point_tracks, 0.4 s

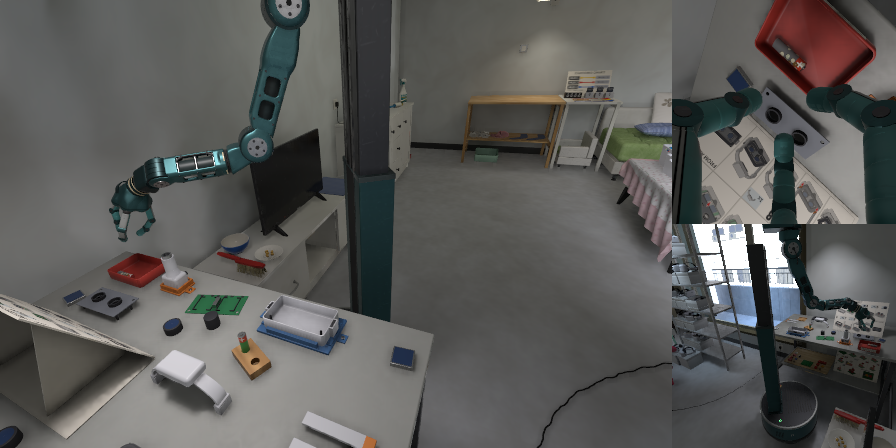R -620 24 948, -38 83 40, 88 46 -13, 42, tips 0 -29 152, 26 15 152, -26 15 152. Base. Camera 601, -6 -88 -47
0: (132.3, 196.0, 0.900)
1: (119.0, 226.1, 0.952)
2: (135.5, 235.8, 0.944)
3: (0.000, -0.029, 0.152)
4: (0.026, 0.015, 0.152)
5: (-0.026, 0.015, 0.152)
base: (0.000, 0.000, 0.000)

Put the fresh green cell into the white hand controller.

0: (148.4, 196.0, 0.847)
1: (130.9, 231.5, 0.884)
2: (151.5, 239.7, 0.883)
